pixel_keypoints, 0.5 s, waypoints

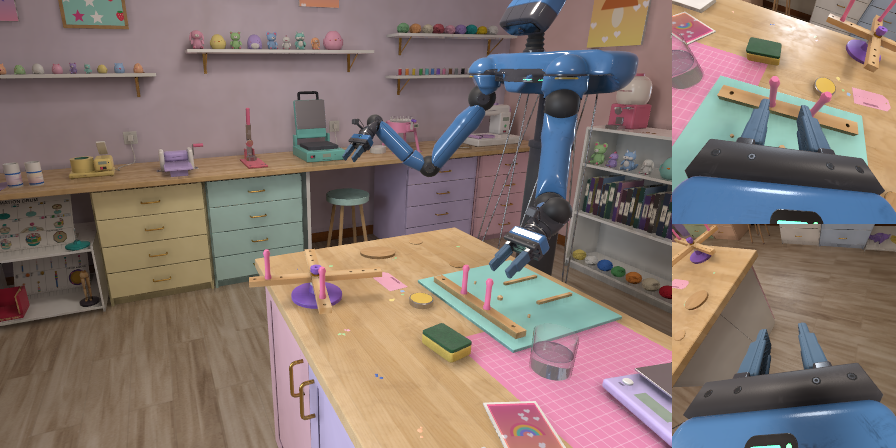R 61 -291 1953, -52 76 -38, -76 -21 62, 40. L 422 112 1139, -73 65 -22, -50 -28 82, 40. Base. Camera 594, -1 -95 -33

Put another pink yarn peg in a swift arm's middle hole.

R526371500518400500508398500 L688543486650585484669598484 B500500500
